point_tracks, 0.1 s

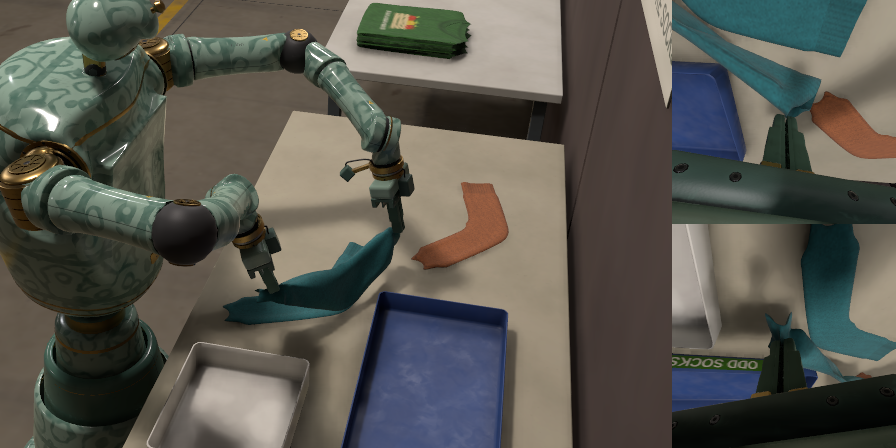R -120 113 1679, 29 74 61, -22 -57 79, 2. L 129 3 1854, 20 86 47, 38 -51 77, 1. Base. Camera 1200, 4 -82 -57
0: (248.7, 236.6, 1.606)
1: (272.0, 287.0, 1.671)
2: (270.0, 279.5, 1.688)
10: (387.5, 173.3, 1.797)
11: (398.8, 221.9, 1.863)
12: (395.5, 227.2, 1.846)
base: (0.000, 0.000, 0.000)

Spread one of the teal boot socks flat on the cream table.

0: (248.5, 235.7, 1.608)
1: (271.7, 286.1, 1.672)
2: (269.9, 278.8, 1.689)
10: (387.2, 172.6, 1.799)
11: (398.7, 221.1, 1.865)
12: (395.2, 226.7, 1.847)
base: (0.000, -0.006, 0.000)
